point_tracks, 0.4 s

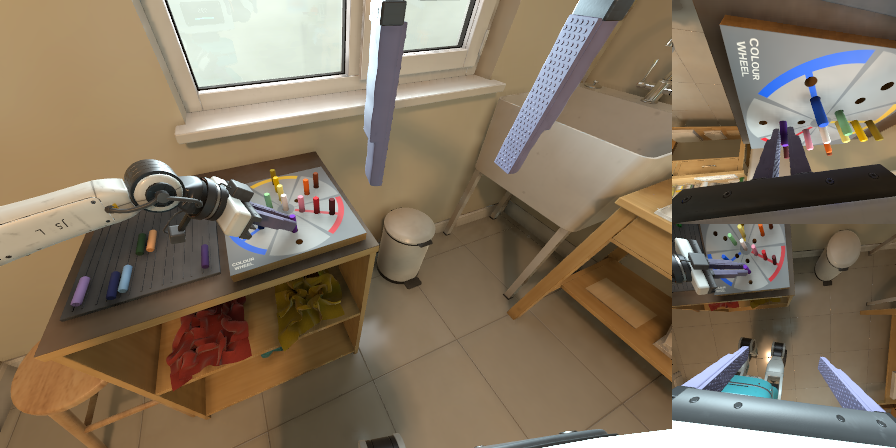R 105 -59 239, 0 70 71, 99 -11 10, 128. L -110 -4 557, 56 19 80, -61 -56 56, 13. Base. Camera 452, 0 -70 -71
0: (504.3, -8.3, 0.154)
1: (369.1, 168.1, 0.231)
2: (513.8, 155.9, 0.246)
10: (239.5, 208.5, 0.460)
11: (282.3, 217.3, 0.566)
12: (289.7, 225.6, 0.548)
base: (0.000, 0.000, 0.000)

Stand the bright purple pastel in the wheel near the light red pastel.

0: (504.3, -8.2, 0.154)
1: (369.2, 168.1, 0.231)
2: (513.9, 156.0, 0.246)
10: (239.1, 208.1, 0.459)
11: (280.7, 215.9, 0.569)
12: (290.4, 227.0, 0.544)
